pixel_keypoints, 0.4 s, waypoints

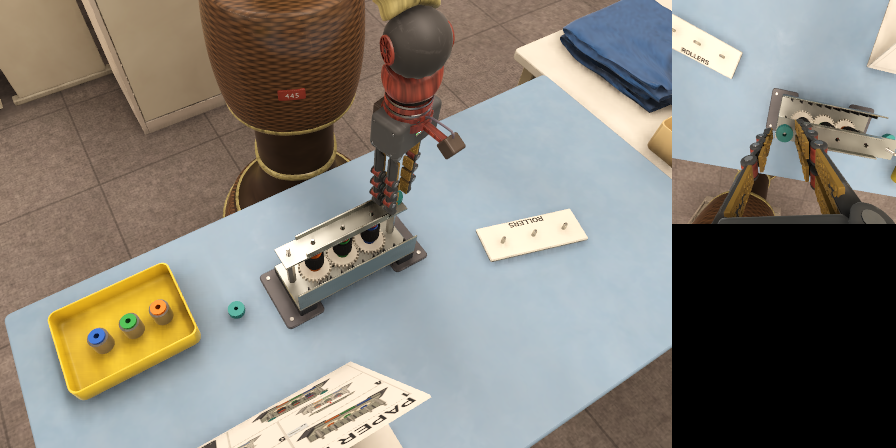R 95 -54 850, 0 57 82, -71 58 -40, 36. Base. Camera 817, 0 -57 -82

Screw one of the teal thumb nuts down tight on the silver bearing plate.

R565369500559429505555469494 B500500500
